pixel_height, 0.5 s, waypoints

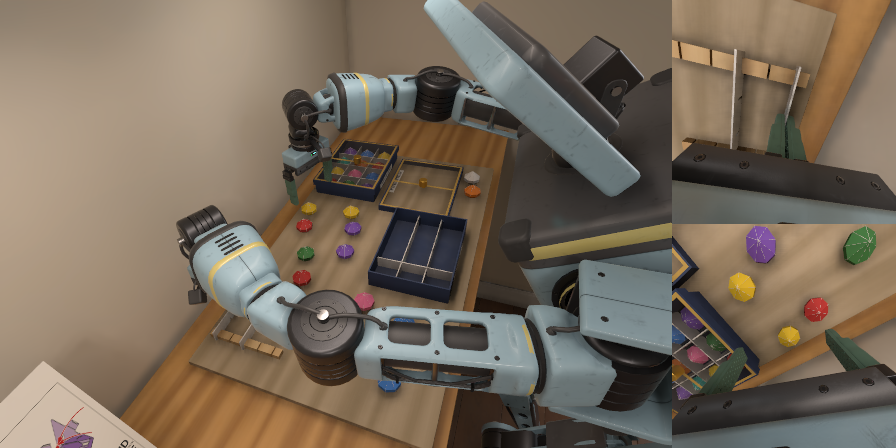R -112 598 845, 0 100 0, -67 0 -74, 110. L -267 660 535, 0 100 0, -92 0 38, 1. Base. Camera 693, -6 65 76, 100 9 0

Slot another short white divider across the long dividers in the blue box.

R311187095 L231298055500499500499 B500500500
